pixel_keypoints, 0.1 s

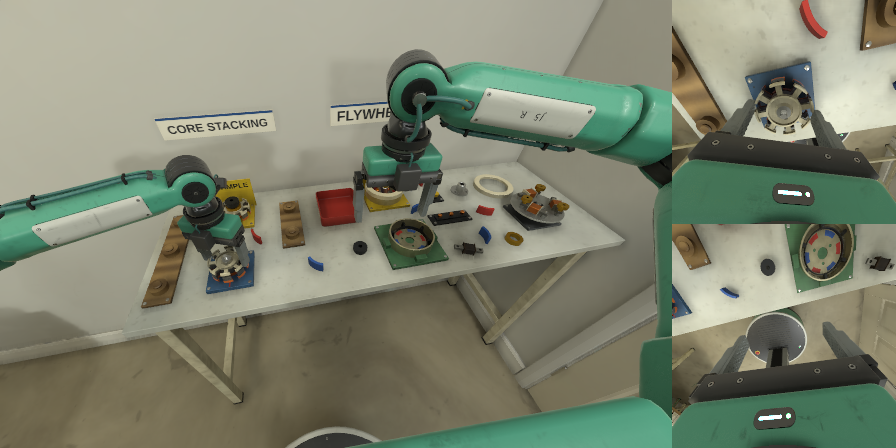R 100 -23 471, 0 72 69, 99 -9 10, 110. L -252 76 591, -1 72 69, 98 13 -13, 83. Base. Camera 1323, 0 -72 -69

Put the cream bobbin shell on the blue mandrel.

R565390500519484500587475500 L373492506410554506371545504 B500500500
